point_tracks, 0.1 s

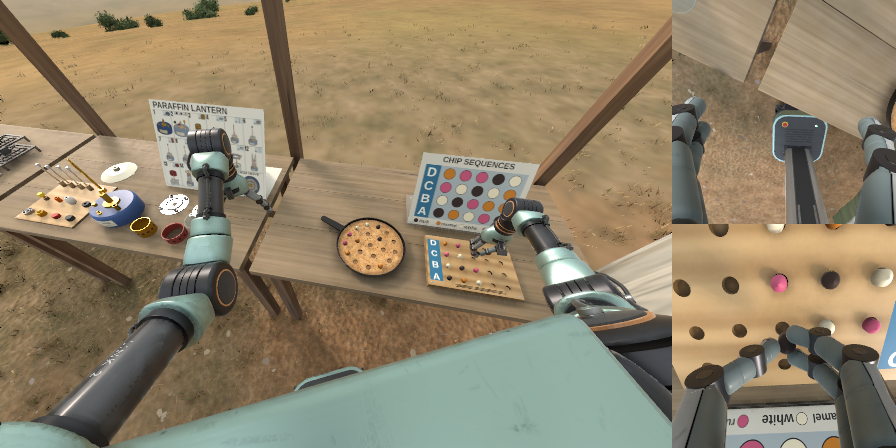R 529 105 826, -1 61 79, -98 -15 11, 5, tips 0 -12 144, 12 10 146, -12 10 146. L -283 -34 690, 0 61 79, 97 -19 14, 126, tips 0 75 145, 12 -74 147, -12 -74 147. Base. Camera 793, 0 -61 -79
0: (497.4, 232.7, 0.731)
1: (482.0, 252.0, 0.824)
2: (474.9, 250.9, 0.827)
3: (0.000, -0.012, 0.144)
4: (0.012, 0.010, 0.146)
5: (-0.012, 0.010, 0.146)
10: (228.6, 182.7, 0.595)
11: (267.3, 207.9, 0.700)
12: (218.4, 216.4, 0.679)
13: (0.000, 0.075, 0.145)
14: (0.012, -0.074, 0.147)
15: (-0.012, -0.074, 0.147)
base: (0.000, 0.000, 0.000)

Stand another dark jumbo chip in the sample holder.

0: (498.7, 232.9, 0.731)
1: (482.6, 252.0, 0.825)
2: (476.9, 251.2, 0.827)
3: (0.000, -0.005, 0.141)
4: (0.012, 0.004, 0.144)
5: (-0.012, 0.004, 0.144)
10: (228.5, 182.8, 0.595)
11: (267.2, 207.9, 0.700)
12: (218.3, 216.5, 0.679)
